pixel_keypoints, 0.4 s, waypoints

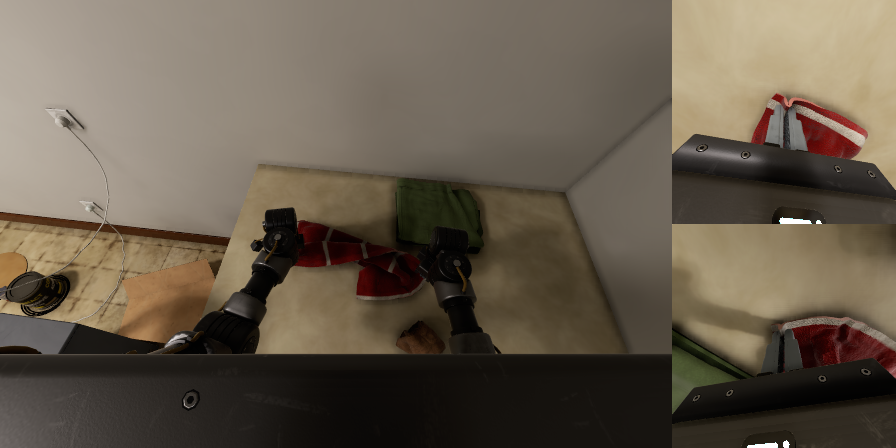R 274 151 851, 0 51 86, -68 63 -37, 4. L -137 103 881, 1 52 86, -12 -85 51, 4. Base. Head 0 58. Camera 1625, 0 -53 -85

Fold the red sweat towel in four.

R603540440592559450589566454 L445511443452534451452541457 B500500500 E500500
